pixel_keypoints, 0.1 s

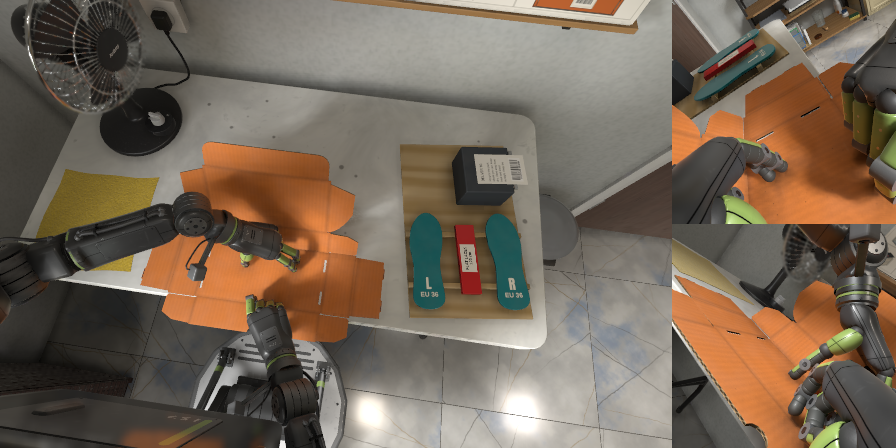R -164 200 795, -21 -9 97, -36 -92 -16, 29, tips 17 16 107, 16 75 108, 6 44 74, -10 40 66, -22 39 59. L -148 90 811, 3 47 88, -100 -2 4, 94, tips 15 9 124, 24 -100 125, 6 -100 125, -10 -40 66, -22 -39 60. Base. Camera 809, 1 -35 -94

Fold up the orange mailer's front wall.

R424666467427641469421624473t501520494i503484493m500500497r500500497l501500498 L423528520413561516455563518t498488502i500499500m498493501r500500500l501500499 B500500500
